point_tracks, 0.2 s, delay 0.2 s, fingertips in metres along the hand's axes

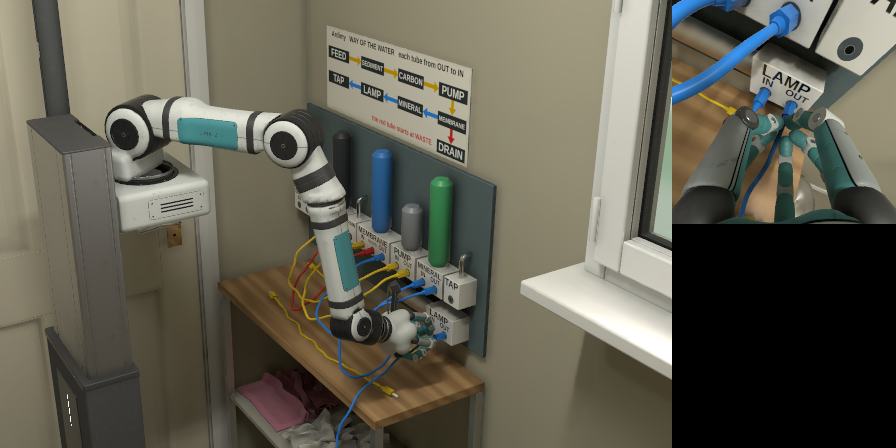R 201 257 2122, 68 20 71, 36 76 -55, 16, tips 0 -14 144, 15 -4 144, 7 14 144, -9 16 146, -15 -7 146. Base. Camera 1956, -1 -93 -38
0: (390.0, 330.3, 2.036)
1: (420.3, 329.9, 2.131)
2: (426.7, 342.9, 2.112)
3 thumb: (0.000, -0.014, 0.144)
4 index: (0.015, -0.004, 0.144)
5 middle: (0.007, 0.014, 0.144)
6 ring: (-0.009, 0.016, 0.146)
7 little: (-0.015, -0.007, 0.146)
base: (0.000, 0.000, 0.000)

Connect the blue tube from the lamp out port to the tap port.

0: (386.8, 330.1, 1.996)
1: (401.4, 329.8, 2.112)
2: (420.1, 343.9, 2.082)
3 thumb: (0.000, -0.026, 0.146)
4 index: (0.025, -0.008, 0.146)
5 middle: (0.015, 0.021, 0.147)
6 ring: (-0.016, 0.022, 0.146)
7 little: (-0.025, -0.009, 0.147)
